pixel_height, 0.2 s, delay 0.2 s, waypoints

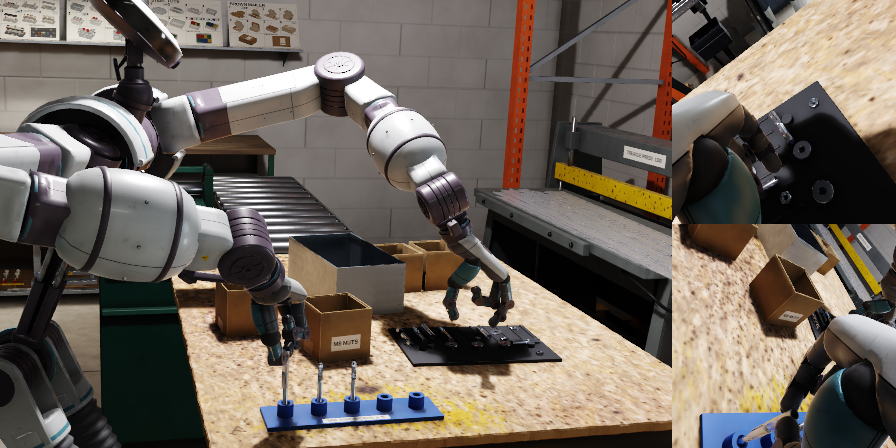R -54 513 1324, 20 98 2, 34 -9 93, 0, tips 24 45 133, 27 70 135, 9 56 78. L 298 554 1699, -17 98 -4, -97 -18 -18, 41, tips 22 -16 147, 22 -100 148, 9 -55 93. Base. Camera 615, 1 21 98, 100 -4 0

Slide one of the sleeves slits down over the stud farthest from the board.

R288366091t501507497i501493496m500500500 L473316062t500500500i500500500m500500500 B500500500
